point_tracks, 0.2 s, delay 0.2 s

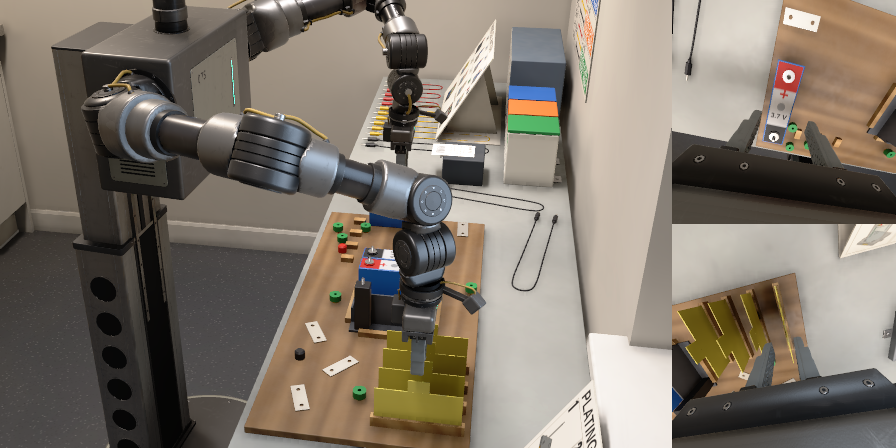R 133 220 1378, 1 88 47, -19 47 -87, 28. L 154 -126 2006, 0 88 48, -16 47 -87, 61. Base. Camera 1009, -1 -88 -48
0: (420.6, 296.8, 1.322)
1: (419.1, 350.5, 1.399)
2: (416.0, 368.4, 1.358)
10: (402.6, 121.3, 1.949)
11: (399.1, 176.5, 1.971)
12: (402.5, 162.1, 2.042)
base: (0.000, 0.000, 0.000)

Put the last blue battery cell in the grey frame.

0: (420.9, 297.7, 1.321)
1: (419.2, 351.2, 1.398)
2: (416.1, 369.3, 1.357)
10: (402.9, 122.1, 1.955)
11: (399.4, 177.1, 1.978)
12: (402.8, 162.5, 2.048)
